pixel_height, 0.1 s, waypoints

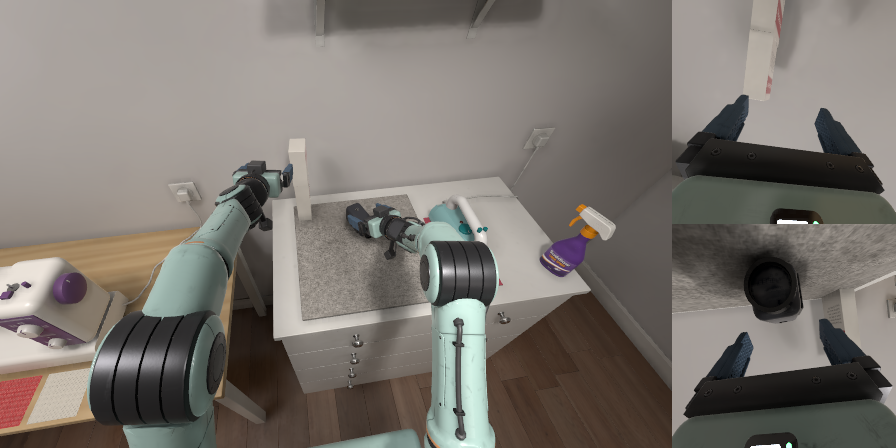R 93 657 610, -43 46 78, -87 0 -49, 94. L -168 450 569, 3 36 93, -100 0 4, 94. Camera 753, 0 76 65, 100 0 0

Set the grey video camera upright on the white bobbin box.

R365213096500500500500 L237187286500508499500
